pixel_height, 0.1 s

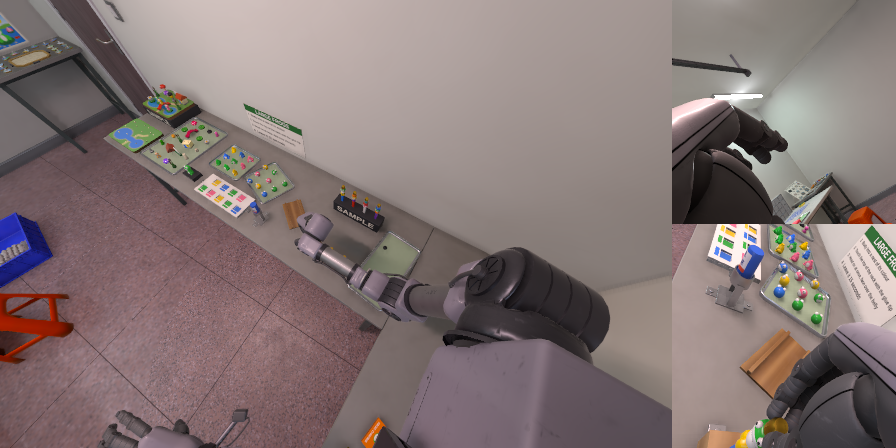R -120 819 428, -1 100 -2, -52 1 86, 8, tips 15 36 124, 22 59 125, 5 57 125, -12 42 56, -28 40 51. L -378 599 -125, -77 61 19, 58 79 -19, 96, tips 15 12 123, 26 -105 124, 5 -106 125, -16 -106 122, -40 -102 103. Base. Camera 983, 0 87 50, 100 0 0

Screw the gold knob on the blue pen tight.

R305232163501555499492t502514495i499492497m500494497r500500500l500500500 L150423384500500500500 B500500500
